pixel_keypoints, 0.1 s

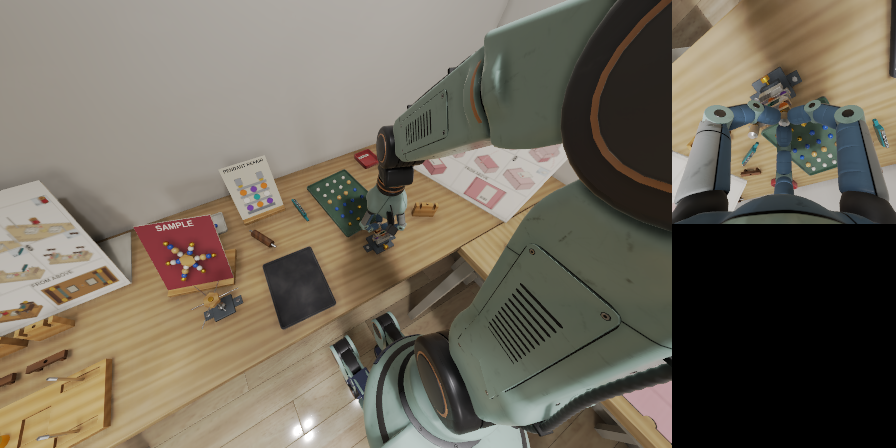R 117 5 605, 0 57 82, -85 -43 30, 10, tips 0 -13 133, 12 7 133, -11 7 133. Base. Head -28 55. Camera 605, 0 -57 -82

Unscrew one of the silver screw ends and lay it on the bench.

R550457501545504503539499498t500509494i488493491m512493491
